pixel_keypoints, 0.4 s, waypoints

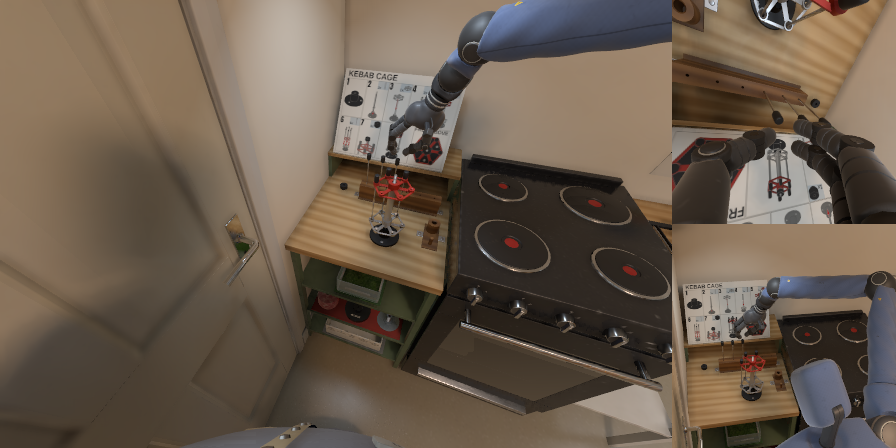R 215 -249 842, -28 42 86, -95 -27 -17, 20, tips 0 -22 176, 15 21 178, -15 21 178. Base. Camera 656, 0 -70 -71

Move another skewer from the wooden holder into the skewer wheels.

R582361536566402531558398533t500506500i500495500m500493500 B500500500
